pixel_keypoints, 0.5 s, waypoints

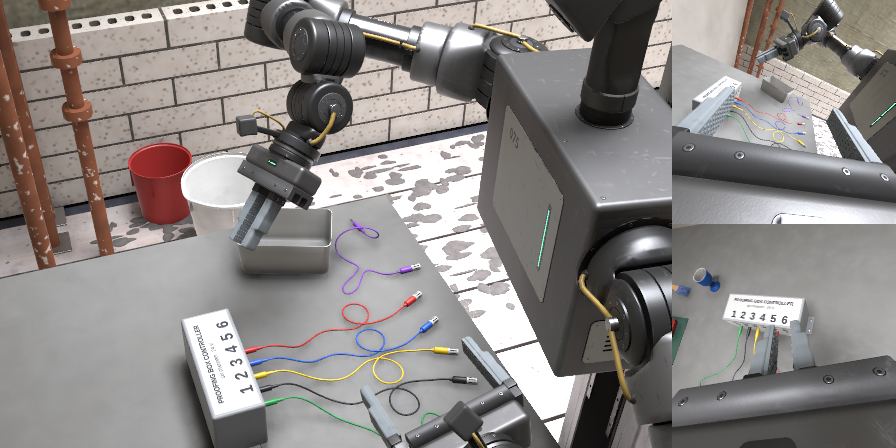R -125 18 1187, -49 87 -1, -67 -36 65, 16. L 89 157 902, -40 -51 76, 90 -39 21, 110. Camera 937, 0 -79 -62

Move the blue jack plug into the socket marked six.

R477562455441676496434649499 L645845500
